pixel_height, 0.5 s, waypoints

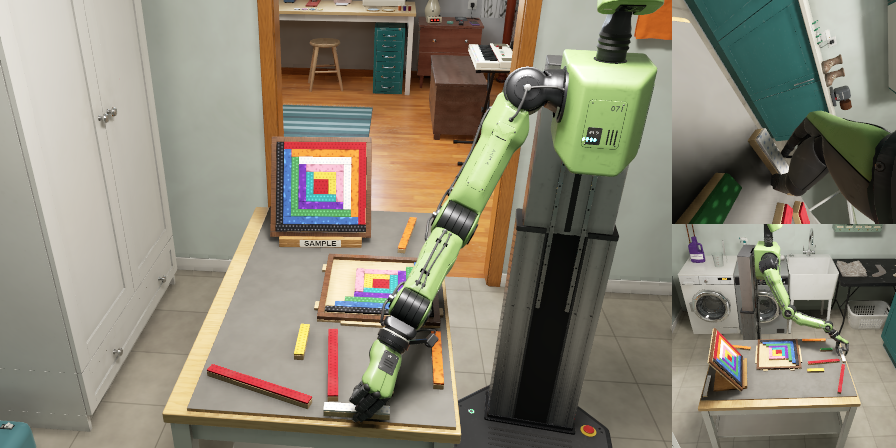R 47 917 942, -55 84 5, -8 0 -100, 16, tips 15 25 124, 15 69 125, 6 43 74, -10 41 66. Base. Camera 946, 0 47 88, 100 0 0

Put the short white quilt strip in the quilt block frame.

R357407028500500502491t500506500i500492500m500500499r500500500 B500500500
